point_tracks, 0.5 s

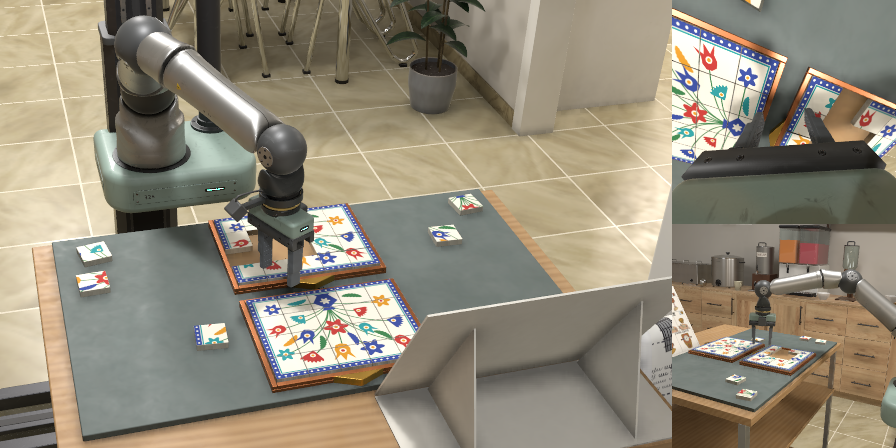R -93 74 1752, -4 84 53, -69 -41 60, 58. Base. Camera 1069, 5 -84 -54
0: (279.8, 205.9, 1.688)
1: (294.4, 278.7, 1.729)
2: (263.3, 257.9, 1.776)
base: (0.000, 0.000, 0.000)

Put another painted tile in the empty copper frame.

0: (225.7, 241.9, 1.601)
1: (251.1, 306.9, 1.666)
2: (201.2, 304.6, 1.665)
